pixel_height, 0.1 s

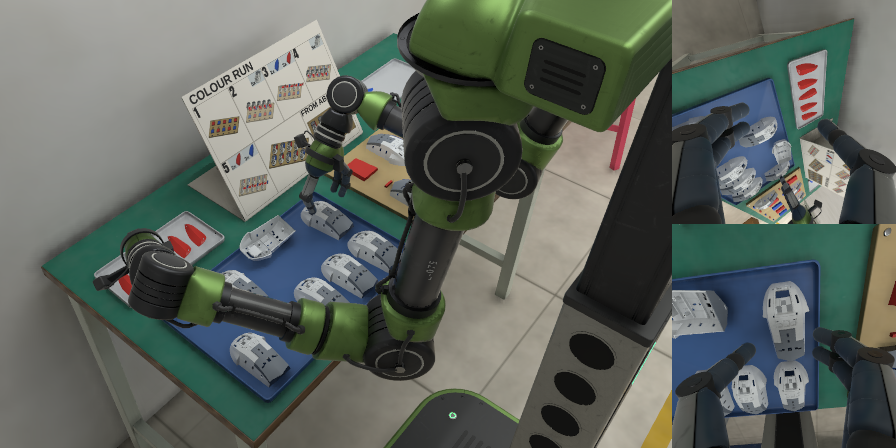R -22 975 1059, 0 100 0, 66 -1 75, 63, tips 0 -41 145, 12 40 147, -12 39 146. L -310 868 753, -17 87 47, -46 -49 74, 75, tips 0 47 145, 12 -46 147, -12 -46 146. Base. Camera 1050, 0 70 71, 100 0 0

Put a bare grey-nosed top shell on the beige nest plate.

R325202061500500500501t500499500i500501500m500501500 L152273182500500500501t500500500i500499500m500500500 B500500500
